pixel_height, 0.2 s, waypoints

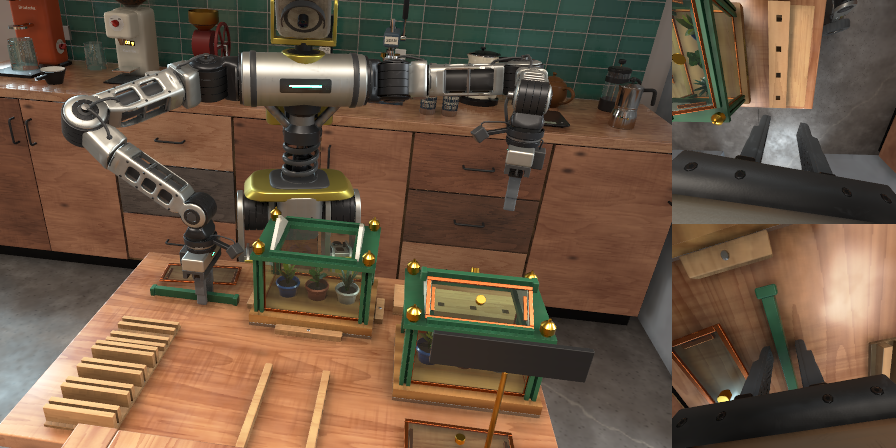R -259 720 1030, 1 100 0, -14 0 -99, 30. L 373 454 1018, 0 100 0, 32 0 95, 35. Base. Camera 735, 2 46 89, 100 -5 0

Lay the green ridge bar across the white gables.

R204293016500499501500 L509199282 B500500500
